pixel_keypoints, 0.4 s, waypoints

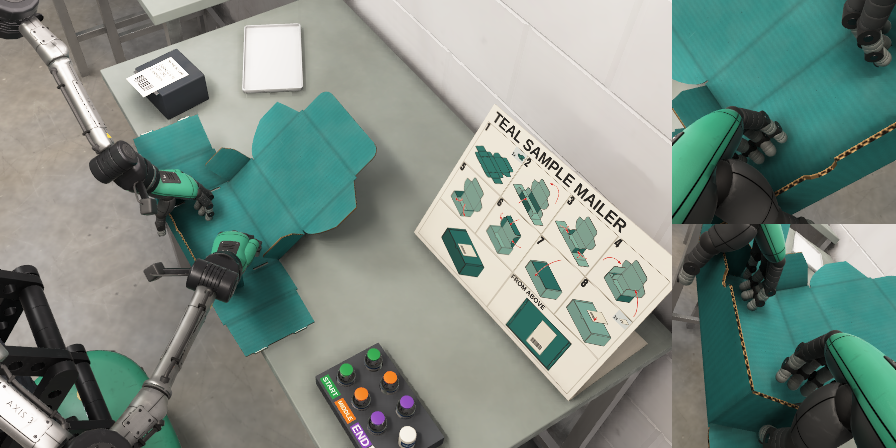R -190 83 1316, 2 46 89, 8 -88 46, 44, tips 15 16 125, 21 75 125, 4 75 125, -12 75 122, -27 77 109. L -296 -4 1403, -7 66 75, -85 35 -39, 76, tips 15 0 125, 22 -95 125, 3 -88 124, -13 -86 121, -27 -88 109. Base. Camera 1947, -1 -61 -79

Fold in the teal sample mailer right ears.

R372495521381560521384518519t501504499i500501500m500500500r500500500l500500500 L345438510326513507368492508t500499499i499504502m501498501r500500500l500500500 B500500500
